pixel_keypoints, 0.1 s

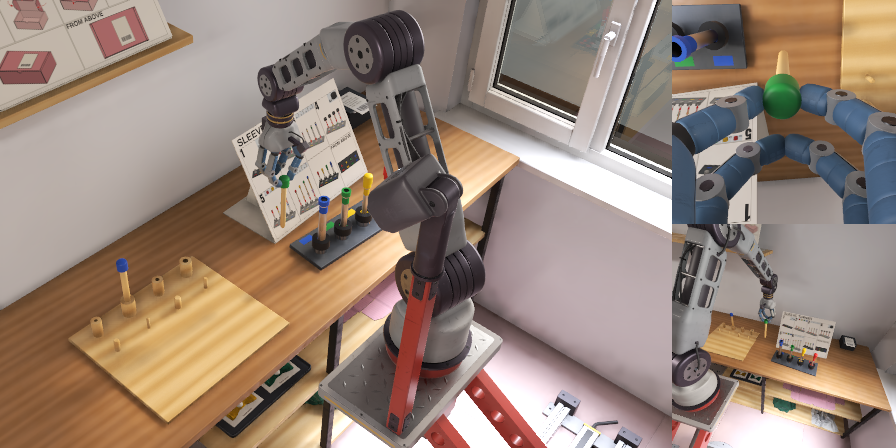R -133 -114 1832, -7 75 65, -70 43 -57, 18, tips 18 -18 146, 18 16 146, -18 6 143, -18 -5 143. Base. Camera 1425, 6 -75 -65

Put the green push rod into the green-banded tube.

R464341504466403502458409506t500515494i500479490m500488494r500513493 B500500500
